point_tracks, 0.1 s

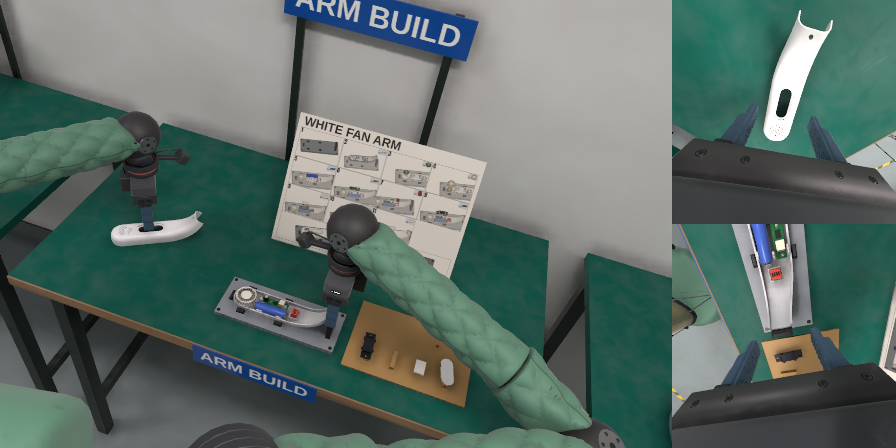R 1 157 1088, -13 71 69, 27 -65 71, 71. L -413 -26 1236, -13 71 69, 26 70 -67, 70. Base. Camera 964, 13 -71 -69
0: (344.3, 263.4, 1.004)
1: (329.2, 322.5, 1.055)
2: (341.8, 287.2, 1.120)
10: (141.2, 168.8, 1.153)
11: (147.8, 225.6, 1.206)
12: (146.4, 197.7, 1.266)
base: (0.000, 0.000, 0.000)

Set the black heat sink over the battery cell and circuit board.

0: (369.7, 276.7, 1.002)
1: (353.4, 336.6, 1.051)
2: (364.4, 298.1, 1.119)
10: (141.1, 168.7, 1.153)
11: (147.7, 225.6, 1.206)
12: (146.3, 197.7, 1.266)
